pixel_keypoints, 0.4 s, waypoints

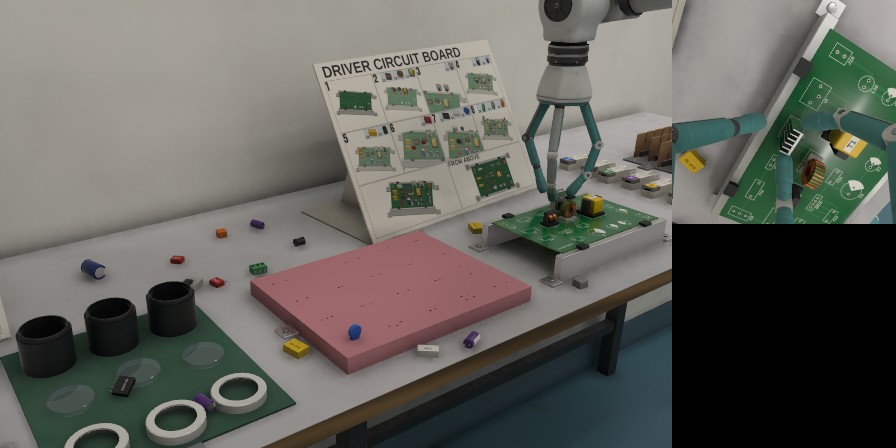R 357 -55 1148, 2 94 35, 56 28 -78, 35, tips 0 -24 199, 20 12 199, -21 12 199. Base. Camera 457, 0 -92 -38

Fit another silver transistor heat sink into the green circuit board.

R724332497702434499732447496t500500500i501501501m500501501 B500500500
